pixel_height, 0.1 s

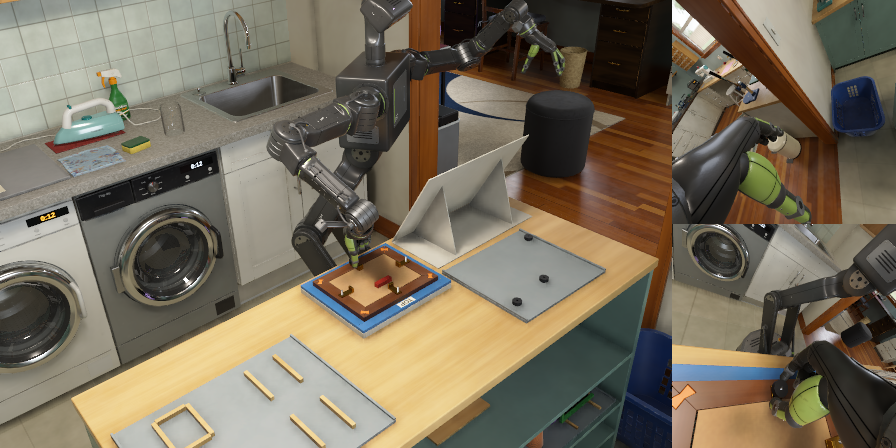R -10 999 1515, 0 100 0, -13 0 99, 14, tips 15 27 124, 15 68 125, 6 43 74, -9 40 64, -21 39 58. L 661 730 2213, 0 100 0, -94 0 34, 96, tips 15 12 123, 21 -106 124, 4 -106 125, -13 -107 122, -28 -104 102. Base. Camera 1061, -3 50 86, 100 6 0

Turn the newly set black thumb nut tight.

R352258061500501500495t500504500i500496500m500500500r500500502l500500501 L541070331500500500500 B500500500
